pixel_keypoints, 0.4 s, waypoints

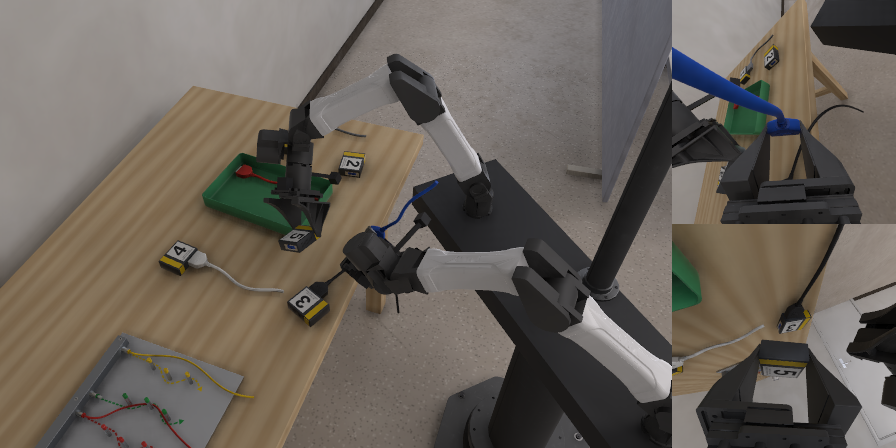R -62 15 1330, -7 100 2, 75 7 -66, 60. L 87 24 1293, -19 -25 95, 76 57 30, 39. Camera 1096, -4 -68 -73

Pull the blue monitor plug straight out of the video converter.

R461435521446510524475514551 L548541494539528494521512495
